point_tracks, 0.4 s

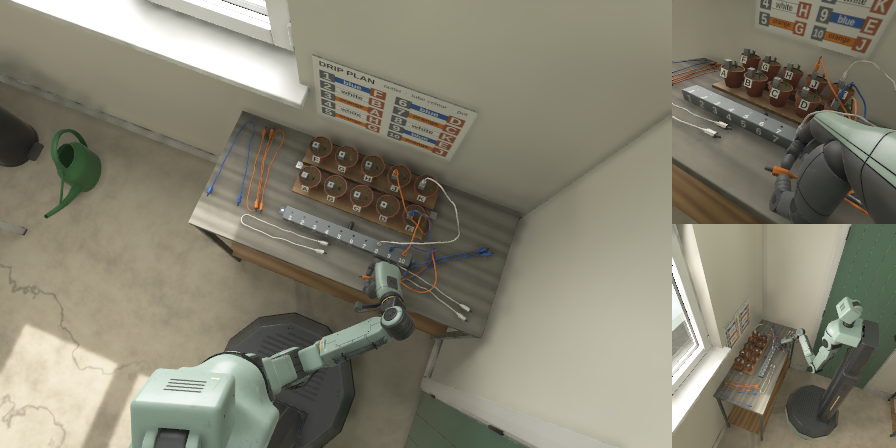R 99 164 1482, -35 13 93, 28 -93 23, 0, tips 23 40 129, 25 67 131, 8 52 78, -14 51 69. Base. Camera 1519, 0 -24 -97
0: (384.3, 275.4, 1.370)
1: (366.2, 279.5, 1.479)
2: (367.9, 273.2, 1.484)
3: (0.023, 0.040, 0.129)
4: (0.025, 0.067, 0.131)
5: (0.008, 0.052, 0.078)
6: (-0.014, 0.051, 0.069)
base: (0.000, 0.000, 0.000)

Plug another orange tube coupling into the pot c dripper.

0: (384.4, 275.4, 1.370)
1: (366.2, 279.6, 1.479)
2: (367.9, 273.3, 1.484)
3: (0.023, 0.044, 0.126)
4: (0.026, 0.063, 0.129)
5: (0.008, 0.054, 0.077)
6: (-0.014, 0.051, 0.068)
